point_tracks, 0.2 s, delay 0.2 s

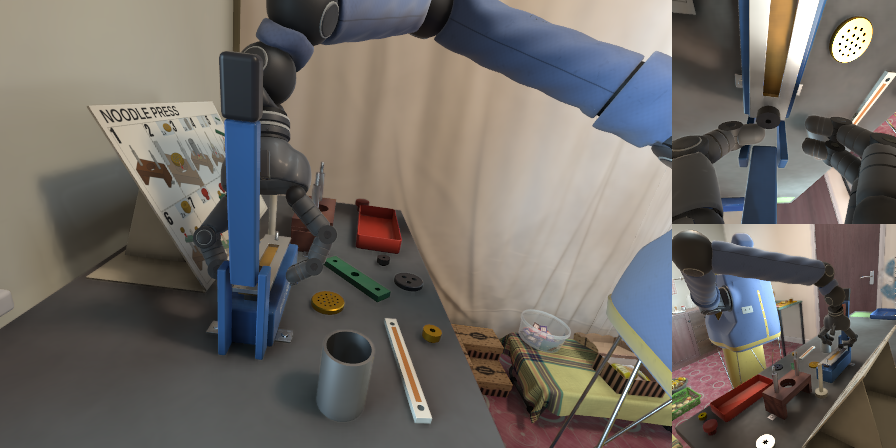R -85 71 420, 2 100 -5, 99 -1 10, 45, tips 0 -34 158, 15 34 160, -15 34 160. Base. Camera 316, 12 -93 -36
0: (266.0, 184.6, 0.426)
1: (239.8, 280.9, 0.416)
2: (292.7, 279.5, 0.423)
3: (0.000, -0.034, 0.158)
4: (0.015, 0.034, 0.160)
5: (-0.015, 0.034, 0.160)
base: (0.000, 0.000, 0.000)

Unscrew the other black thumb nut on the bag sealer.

0: (259.9, 181.3, 0.418)
1: (231.3, 275.2, 0.423)
2: (276.0, 279.0, 0.420)
3: (0.000, -0.032, 0.159)
4: (0.015, 0.029, 0.160)
5: (-0.015, 0.029, 0.160)
